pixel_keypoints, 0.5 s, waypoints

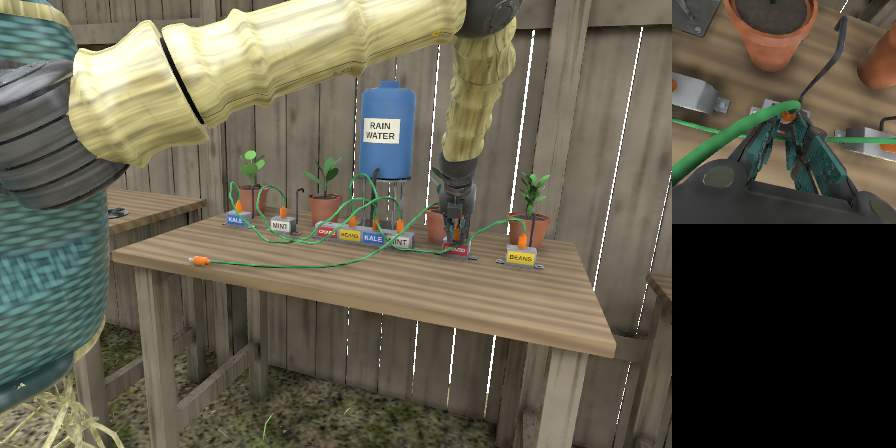R 314 21 1158, 17 71 68, 93 12 -36, 17. Camera 377, 3 -97 -25

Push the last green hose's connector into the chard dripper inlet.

R620456497609506499629510495
